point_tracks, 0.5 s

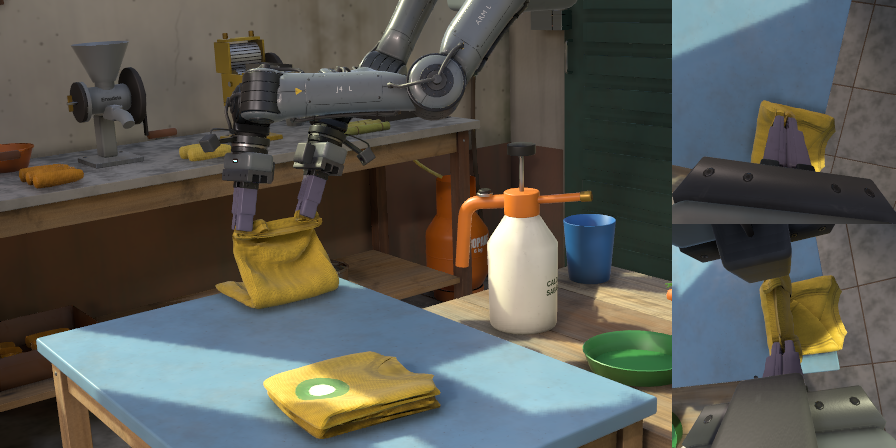R -54 -25 1808, -26 96 -12, -55 -5 83, 5. L -163 0 1744, -9 100 0, -55 -5 83, 4. Base. Camera 1337, -6 -97 -24
0: (322.7, 146.3, 1.823)
1: (308.6, 209.6, 1.798)
2: (301.4, 209.0, 1.819)
10: (247.8, 154.3, 1.744)
11: (238.1, 222.5, 1.754)
12: (244.8, 223.2, 1.733)
base: (0.000, 0.000, 0.000)

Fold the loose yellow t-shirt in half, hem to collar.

0: (340.5, 148.5, 1.772)
1: (322.3, 213.5, 1.758)
2: (316.0, 212.0, 1.774)
10: (264.6, 157.2, 1.693)
11: (251.5, 226.2, 1.710)
12: (257.4, 228.0, 1.694)
